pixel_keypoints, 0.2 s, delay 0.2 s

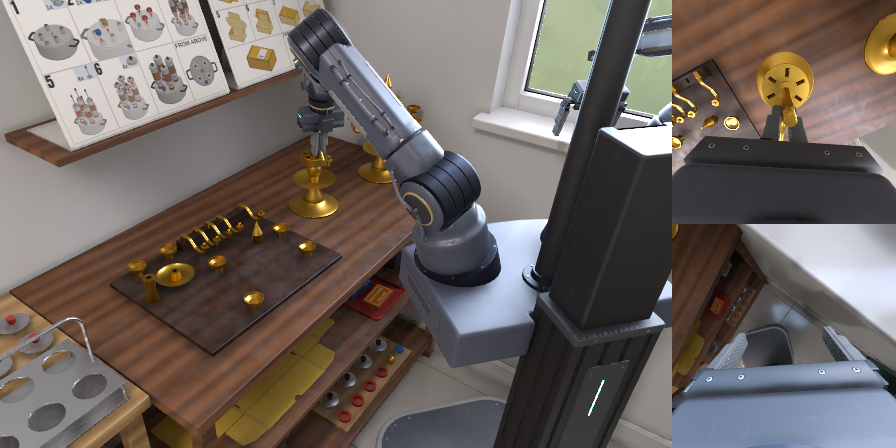R 578 -222 1285, -5 67 74, 100 -2 8, 110. L -46 -193 1423, -8 76 64, 92 -19 35, 11. Base. Camera 799, 3 -84 -54

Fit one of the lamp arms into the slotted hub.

R763293500 L485330502485390501478391503 B500500500
